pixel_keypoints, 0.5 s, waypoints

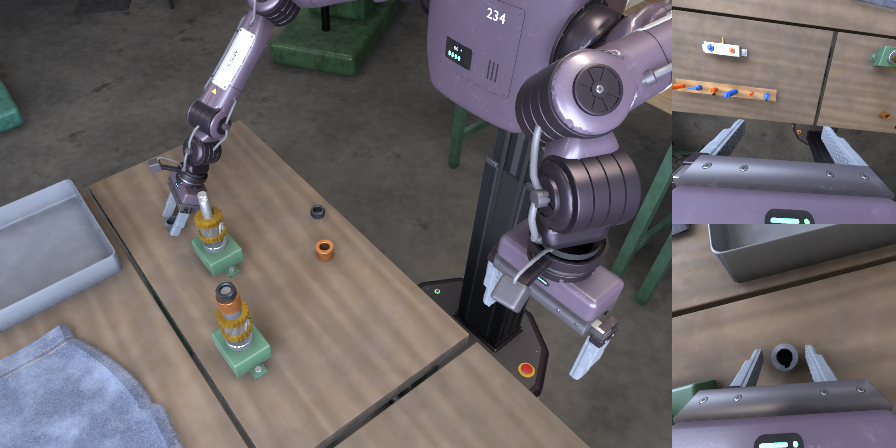R -392 -6 1379, -45 77 45, -44 -64 64, 60. L 219 115 635, 4 69 72, -61 -56 57, 110. Base. Camera 993, -4 -69 -72

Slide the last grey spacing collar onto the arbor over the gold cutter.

R353435500339503508334486491 L722549500 B500500500
